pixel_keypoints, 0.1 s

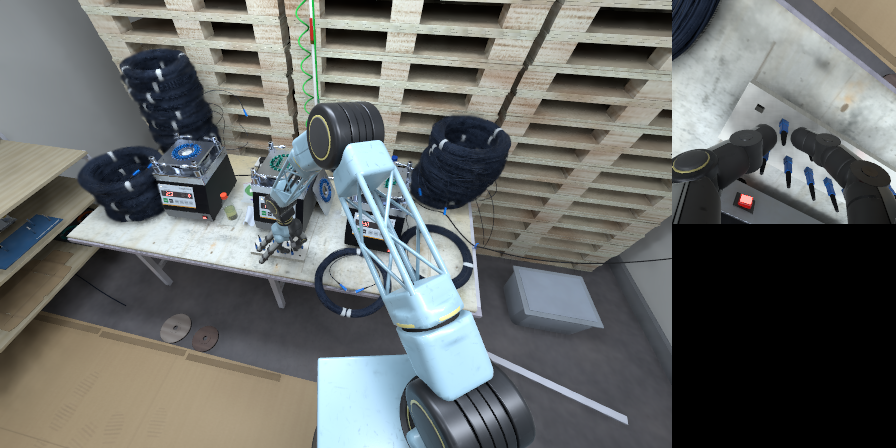R -186 102 1126, 0 65 76, -94 25 -21, 12, tips 0 -19 176, 30 124 157, 0 17 178, -30 125 157. Base. Head -2 50. Camera 989, 0 -65 -76

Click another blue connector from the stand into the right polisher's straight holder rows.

R451508500457534499452535501t500504500i500500500m500497500r500500500 B500500500
